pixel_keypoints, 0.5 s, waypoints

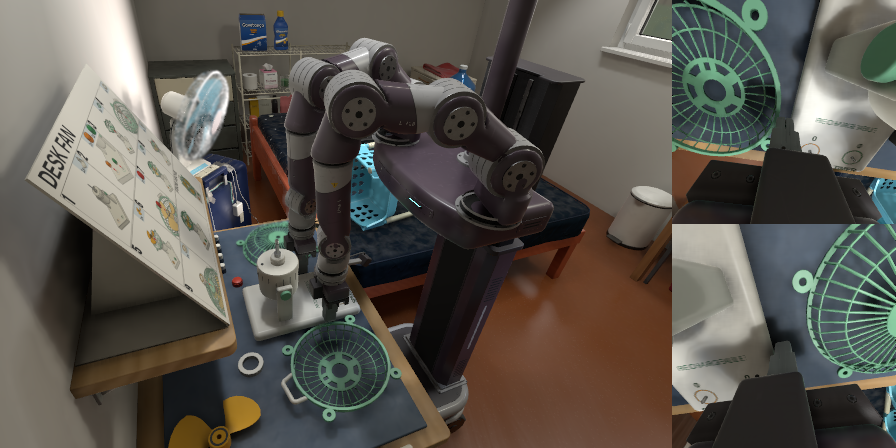R -95 122 1043, -5 81 59, -36 -56 74, 0. L -16 211 884, -5 81 59, -37 -56 74, 0. Base. Camera 754, 6 -81 -58

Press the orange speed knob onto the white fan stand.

R465513500466567500464561500 L497580513492628515496641509 B500500499
